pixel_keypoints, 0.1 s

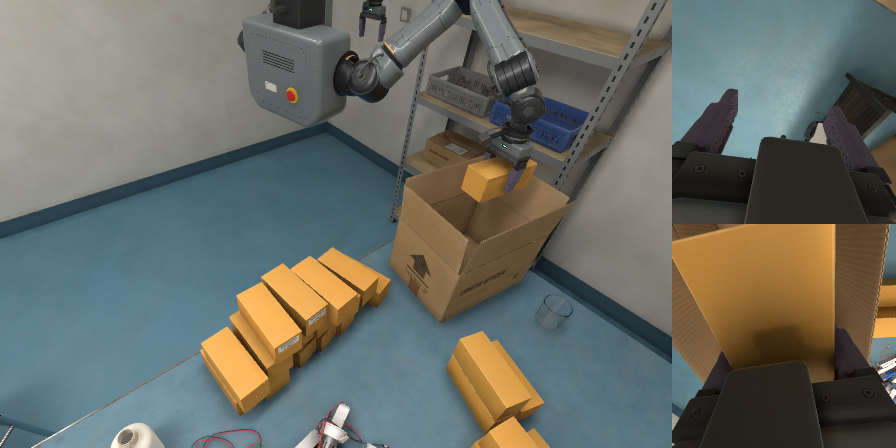R 436 -121 983, -4 75 66, 47 60 -65, 75. L 158 -846 1633, -5 75 66, 77 45 -45, 94. Base. Camera 969, 5 -75 -66

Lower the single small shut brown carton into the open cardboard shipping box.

R675373500647420497671445503 L537173500 B500500500
